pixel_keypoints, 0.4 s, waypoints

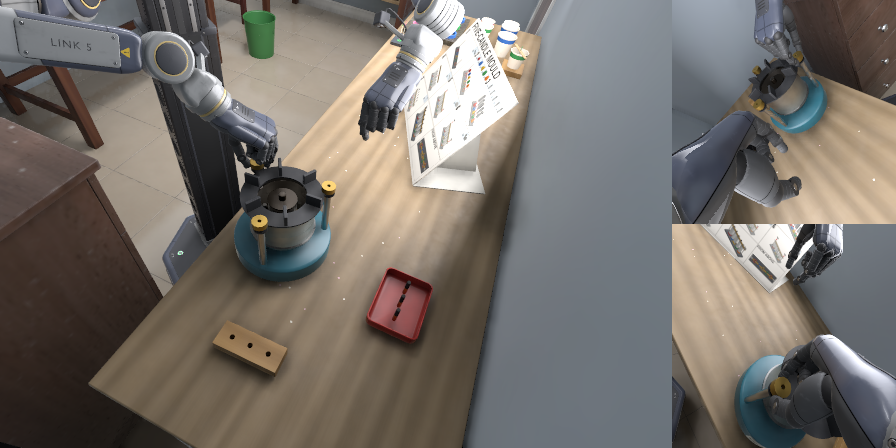R -152 -120 702, -10 63 77, 99 -2 14, 11, tips 14 29 124, 16 64 125, 7 44 63, -10 43 56, -22 42 51. L 79 -198 765, -10 63 77, 66 -54 52, 21, tips 15 -22 125, 15 -72 125, 7 -43 74, -10 -40 66, -21 -39 60. Base. Camera 649, 10 -63 -77

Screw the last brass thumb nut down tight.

R416324500416405503426407498t504518495i502482494m500500500r500500500l500500500 L548278500t500500500i500500500m500500500r500500500l500500500 B500500500
